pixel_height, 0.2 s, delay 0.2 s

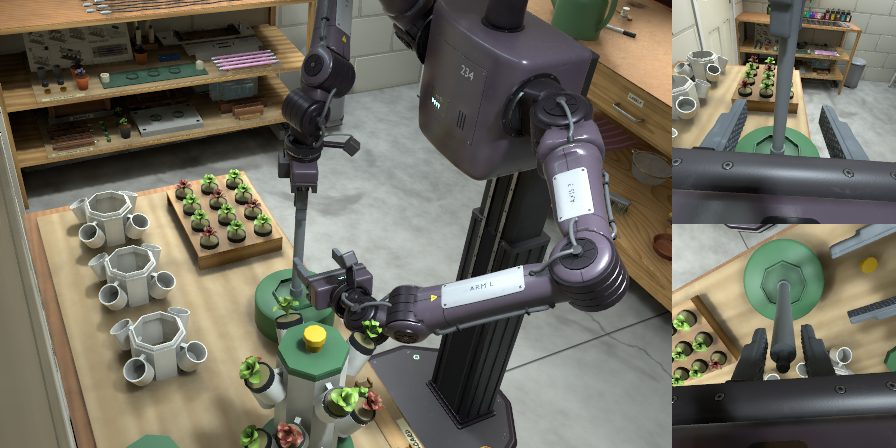R -3 829 1098, 0 100 0, 10 0 -100, 32. L 36 893 1022, -42 17 89, 91 0 42, 70. Base. Camera 1138, 5 62 78, 100 -8 0

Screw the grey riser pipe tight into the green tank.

R300206310500479500500 L317259245500500500500 B500500500
